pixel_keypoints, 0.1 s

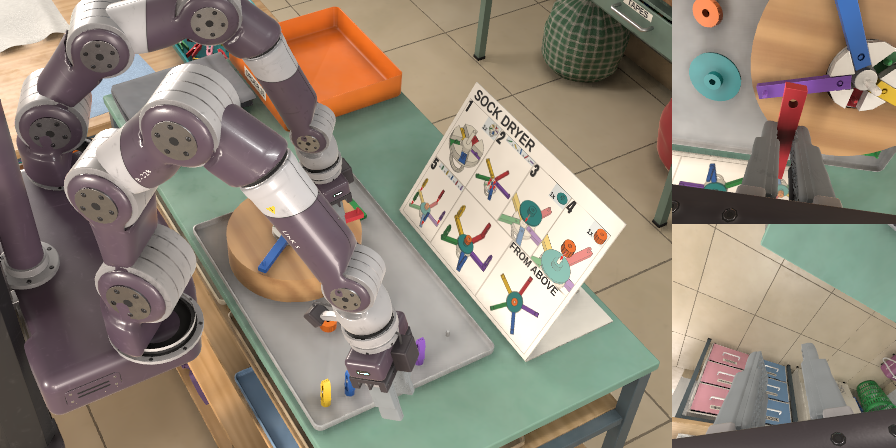R 80 229 1325, 26 74 62, 38 -67 64, 33. L -4 -12 1769, 15 63 76, -47 -63 62, 15. Base. Camera 2247, 1 -71 -71

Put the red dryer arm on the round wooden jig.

R537667500 L477393519487455515493466521 B500500500
